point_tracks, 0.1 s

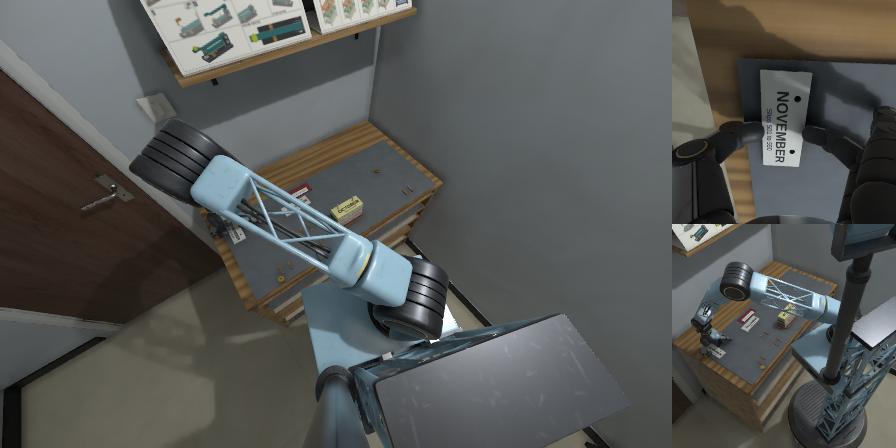R -470 27 1039, 0 50 86, 83 -49 28, 46, tips 0 -37 160, 30 117 163, 0 33 160, -30 117 163. Base. Camera 1736, 0 -50 -86
0: (222.3, 214.9, 0.935)
1: (226.7, 232.3, 1.030)
2: (240.3, 225.2, 1.048)
3: (0.000, -0.037, 0.160)
4: (0.030, 0.117, 0.163)
5: (0.000, 0.033, 0.160)
6: (-0.030, 0.117, 0.163)
base: (0.000, 0.000, 0.000)

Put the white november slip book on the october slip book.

0: (220.2, 211.3, 0.911)
1: (226.6, 228.6, 1.008)
2: (237.3, 223.0, 1.022)
3: (0.000, -0.033, 0.157)
4: (0.030, 0.112, 0.167)
5: (0.000, 0.028, 0.158)
6: (-0.030, 0.109, 0.169)
